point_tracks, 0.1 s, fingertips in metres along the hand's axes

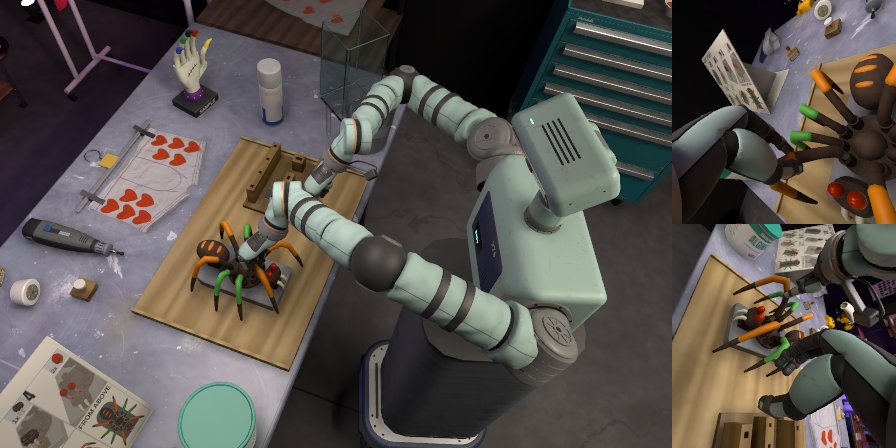R -53 -59 1236, -14 41 90, -80 49 -34, 36, tips 13 15 104, 20 64 106, 6 63 105. L -181 94 1166, 1 59 81, 81 -48 34, 2, tips 13 -29 105, 13 -50 106, 5 -37 54. Base. Camera 2173, 5 -55 -83
0: (318.5, 173.6, 1.128)
1: (322.4, 192.9, 1.246)
2: (303.4, 203.9, 1.227)
3 thumb: (0.013, 0.015, 0.104)
4 index: (0.020, 0.064, 0.106)
5 middle: (0.006, 0.063, 0.105)
10: (246.8, 234.2, 1.069)
11: (258.7, 262.3, 1.170)
12: (250.2, 267.3, 1.162)
13 thumb: (0.013, -0.029, 0.105)
14 index: (0.013, -0.050, 0.106)
15 middle: (0.005, -0.037, 0.054)
base: (0.000, 0.000, 0.000)

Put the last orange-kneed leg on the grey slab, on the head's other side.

0: (318.4, 173.6, 1.128)
1: (322.3, 193.0, 1.246)
2: (303.3, 204.0, 1.227)
5 middle: (0.006, 0.064, 0.105)
10: (247.5, 233.3, 1.072)
11: (258.7, 262.6, 1.171)
12: (251.1, 267.0, 1.164)
13 thumb: (0.015, -0.037, 0.103)
14 index: (0.014, -0.042, 0.103)
